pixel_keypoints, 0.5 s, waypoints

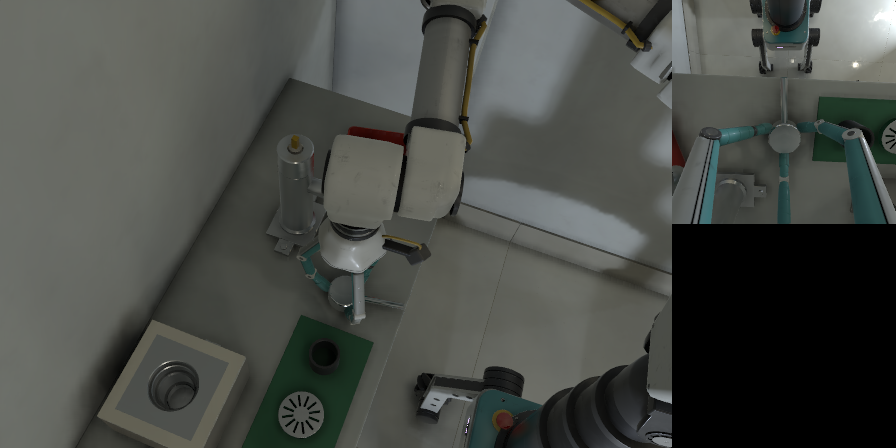R 14 97 898, -4 50 87, -75 56 -36, 41, tips 0 -26 198, 24 14 199, -24 14 199. Base. Camera 840, 4 -50 -86

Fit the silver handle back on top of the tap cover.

R515529475521575475497604481t500522493i469481488m531482488 B500500500
